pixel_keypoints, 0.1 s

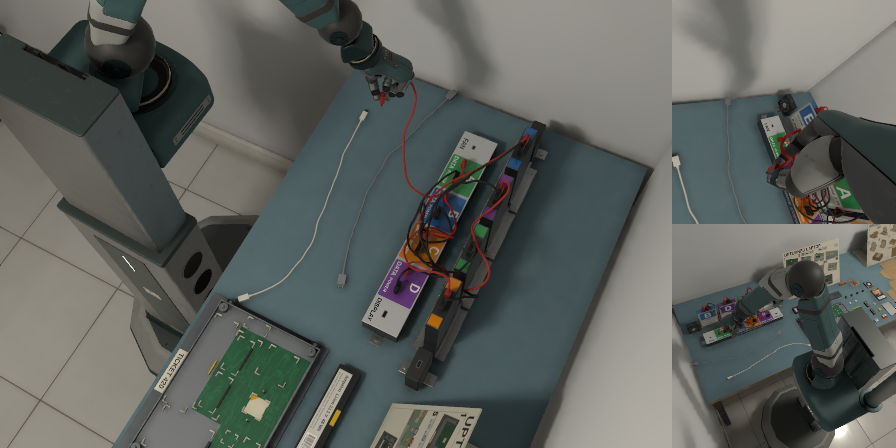R 89 -241 1439, -13 46 88, 99 3 13, 0, tips 16 37 124, 16 55 125, 6 45 63. Base. Camera 1431, -7 -44 -89

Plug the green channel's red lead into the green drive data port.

R558244499541307499551308499t501511497i502489496m500500500 B525500499
